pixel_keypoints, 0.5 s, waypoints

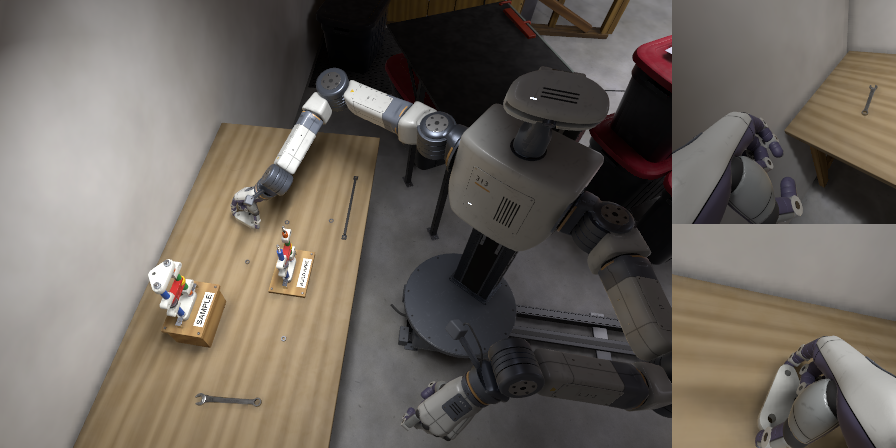R -291 -18 1388, -13 75 65, -84 -43 32, 54, tips 15 0 125, 15 93 126, 7 44 68, -10 40 60, -21 40 55. L 154 343 822, -24 33 91, 71 -58 40, 14, tips 17 -26 107, 17 -68 108, 6 -43 74, -10 -40 66, -22 -39 60. Base. Camera 1157, -4 -56 -83

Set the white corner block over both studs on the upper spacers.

R382478458395527463378520454t501514501i501486501m500501496r500501496l500501498 L609771500t500500500i500500500m500500500r500500500l500500500
